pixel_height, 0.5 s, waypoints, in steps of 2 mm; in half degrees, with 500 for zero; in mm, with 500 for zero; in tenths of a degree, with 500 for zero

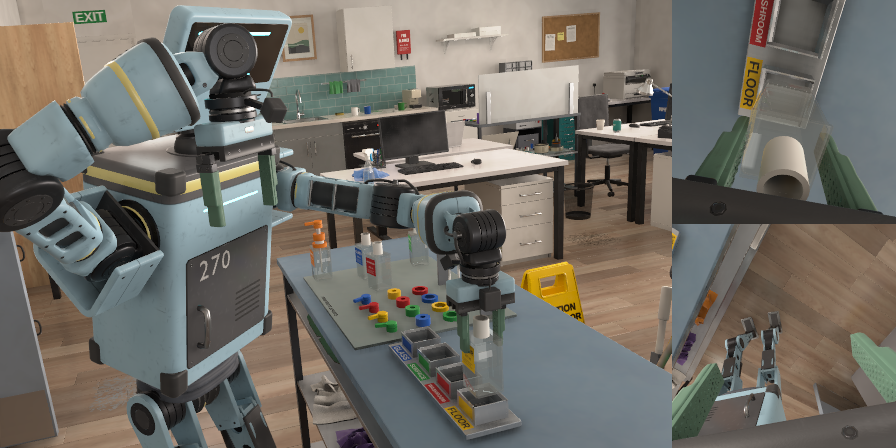R -143 180 826, 0 100 0, -49 0 -87, 110. L 221 506 1009, 0 100 0, 96 0 27, 55. Base. Camera 1515, -2 25 97, 100 9 0

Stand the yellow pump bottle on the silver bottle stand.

R244206667500500500500 L479359485500501500490 B500500500
